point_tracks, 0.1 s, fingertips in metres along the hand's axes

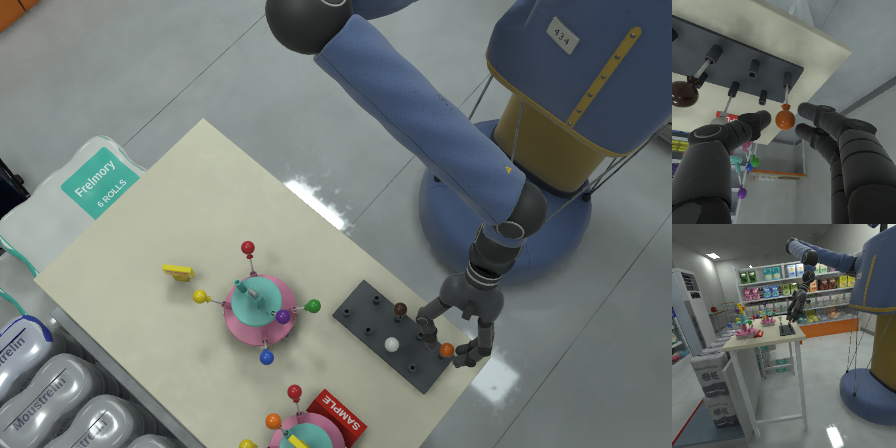R 207 229 1306, -22 76 60, 93 36 -11, 33, tips 0 -28 176, 15 27 178, -15 27 178. Base. Camera 2260, 1 -33 -94
0: (468.3, 301.1, 1.233)
1: (433.1, 340.8, 1.309)
2: (460.0, 351.6, 1.303)
3 thumb: (0.000, -0.028, 0.176)
4 index: (0.015, 0.027, 0.178)
5 middle: (-0.015, 0.027, 0.178)
base: (0.000, 0.000, 0.000)

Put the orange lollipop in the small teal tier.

0: (468.6, 301.0, 1.233)
1: (433.6, 340.8, 1.309)
2: (459.8, 351.4, 1.303)
3 thumb: (0.000, -0.026, 0.177)
4 index: (0.015, 0.024, 0.178)
5 middle: (-0.015, 0.025, 0.178)
